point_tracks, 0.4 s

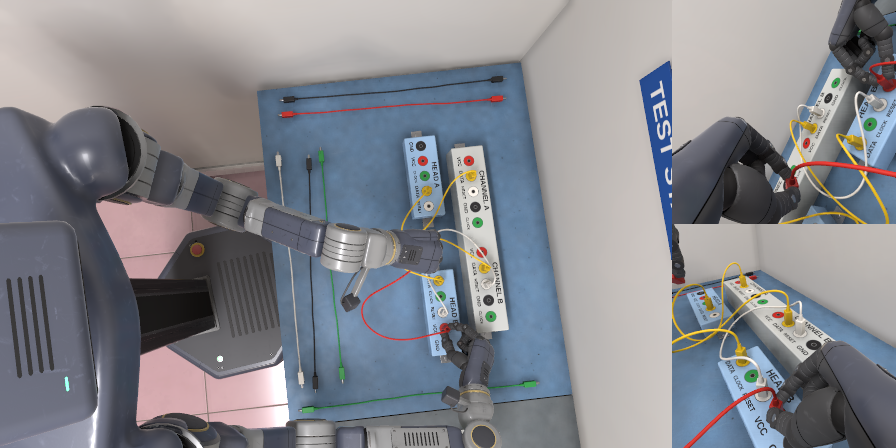R 237 227 1113, -42 -36 83, 69 -72 3, 0, tips 18 38 124, 16 58 125, 6 45 63, -10 43 56, -22 42 51. L 168 48 1025, 26 -17 95, -94 -29 20, 0, tips 15 -36 124, 16 -57 125, 7 -45 63, -10 -43 56, -22 -42 51. Base. Camera 2012, 0 -11 -99
0: (485.8, 364.7, 1.013)
1: (444.9, 334.6, 1.112)
2: (451.4, 327.7, 1.113)
3: (0.018, 0.038, 0.124)
4: (0.016, 0.058, 0.125)
5: (0.006, 0.045, 0.063)
6: (-0.010, 0.043, 0.056)
7: (-0.022, 0.042, 0.051)
10: (415.0, 263.3, 0.911)
11: (416.9, 246.4, 1.027)
12: (427.1, 249.6, 1.023)
13: (0.015, -0.036, 0.124)
14: (0.016, -0.057, 0.125)
15: (0.007, -0.045, 0.063)
16: (-0.010, -0.043, 0.056)
17: (-0.022, -0.042, 0.051)
base: (0.000, 0.000, 0.000)

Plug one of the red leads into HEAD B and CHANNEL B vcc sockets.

0: (483.5, 363.2, 1.022)
1: (442.7, 334.1, 1.121)
2: (449.2, 327.1, 1.122)
3: (0.020, 0.064, 0.111)
4: (0.021, 0.032, 0.112)
6: (-0.010, 0.044, 0.056)
7: (-0.021, 0.041, 0.052)
10: (418.4, 262.1, 0.907)
11: (419.3, 246.4, 1.023)
12: (429.4, 249.4, 1.019)
13: (0.018, -0.049, 0.119)
14: (0.018, -0.044, 0.121)
16: (-0.011, -0.042, 0.057)
17: (-0.021, -0.041, 0.051)
